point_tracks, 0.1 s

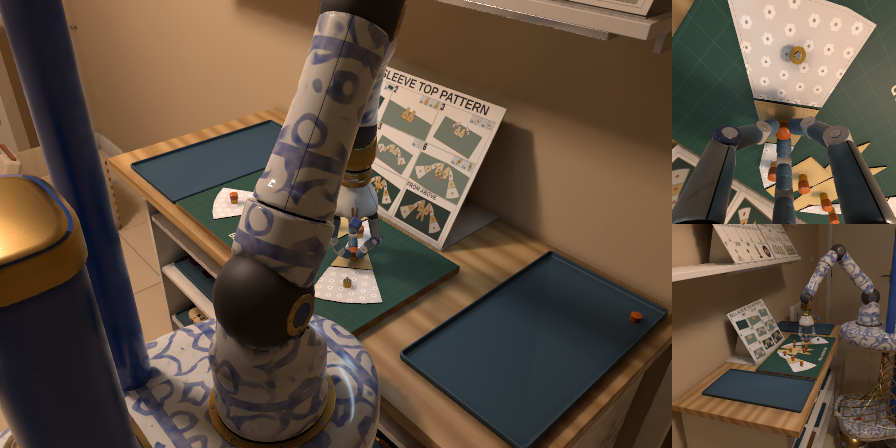R 33 48 1108, 1 84 55, -87 -27 42, 11, tips 0 -14 146, 12 6 145, -12 7 145. Base. Camera 693, 0 -83 -55
0: (353.0, 193.6, 1.042)
1: (359.7, 250.9, 1.101)
2: (345.1, 246.1, 1.114)
3: (0.000, -0.014, 0.146)
4: (0.012, 0.006, 0.145)
5: (-0.012, 0.007, 0.145)
base: (0.000, 0.000, 0.000)

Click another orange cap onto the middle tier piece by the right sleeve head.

0: (353.1, 191.7, 1.040)
1: (357.0, 248.3, 1.102)
2: (347.7, 245.3, 1.110)
3: (0.000, 0.000, 0.138)
4: (-0.005, -0.003, 0.136)
5: (0.004, -0.005, 0.135)
